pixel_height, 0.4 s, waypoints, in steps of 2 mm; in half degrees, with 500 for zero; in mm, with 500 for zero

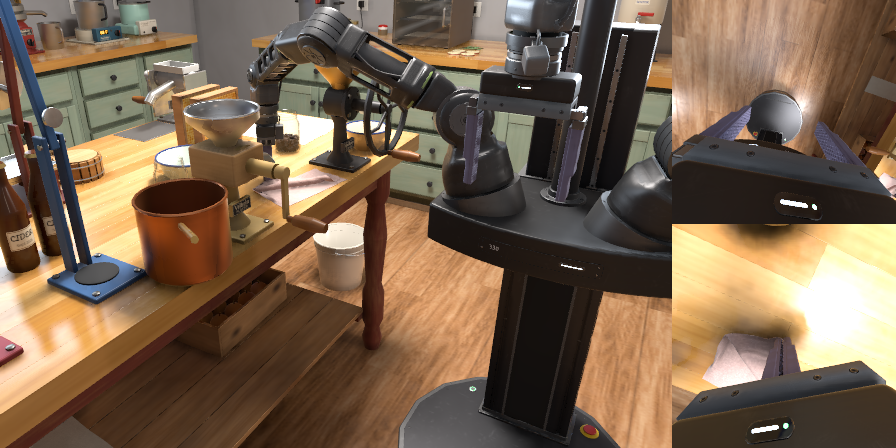R -184 549 1395, -1 100 -7, -10 7 99, 2. L 238 281 690, 0 100 0, -86 0 51, 110. Camera 1427, 0 45 89, 100 0 0

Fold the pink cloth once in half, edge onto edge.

R271159464503482514498 L515180573500500500500
